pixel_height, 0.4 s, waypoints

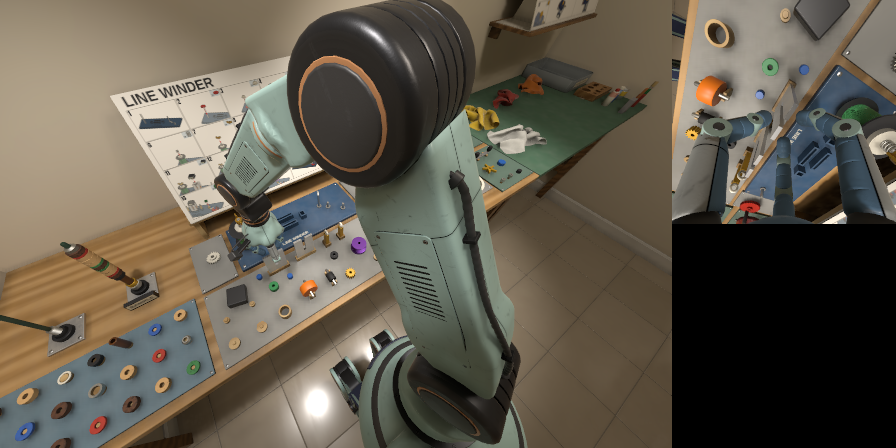R -179 564 326, 0 100 0, -54 0 84, 32, tips 0 -24 146, 21 12 147, -21 12 147. Base. Camera 669, 0 80 60, 100 0 0

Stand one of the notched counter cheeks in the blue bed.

R272253085500500500501t500500500i500500500m500501500
